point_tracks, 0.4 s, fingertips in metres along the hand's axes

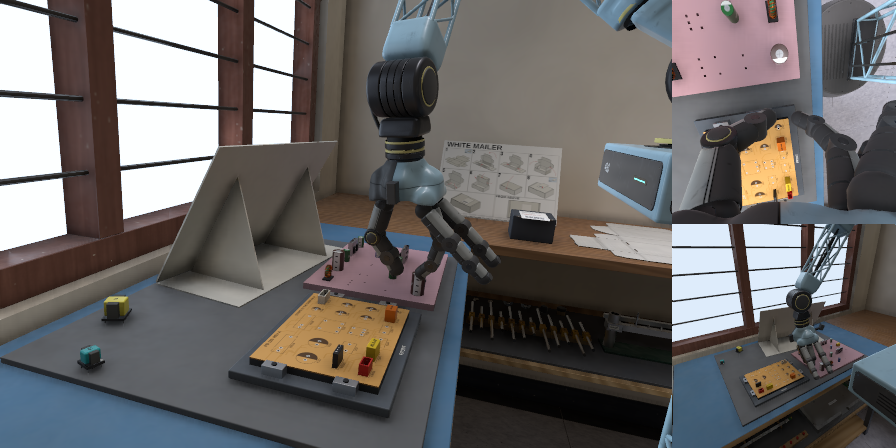R 120 67 734, 8 95 30, 88 7 -47, 19, tips 0 -23 176, 30 124 157, 0 20 178, -30 123 159. Base. Camera 330, 6 -97 -23
0: (405.6, 192.6, 0.697)
1: (396.8, 262.4, 0.743)
2: (419.8, 265.2, 0.724)
3 thumb: (0.000, -0.023, 0.176)
4 index: (0.030, 0.124, 0.157)
5 middle: (0.000, 0.020, 0.178)
6 ring: (-0.030, 0.123, 0.159)
base: (0.000, 0.000, 0.000)

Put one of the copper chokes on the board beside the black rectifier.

0: (420.7, 188.6, 0.809)
1: (410.7, 251.5, 0.845)
2: (431.3, 253.5, 0.827)
3 thumb: (0.000, -0.022, 0.176)
4 index: (0.030, 0.124, 0.158)
6 ring: (-0.030, 0.125, 0.157)
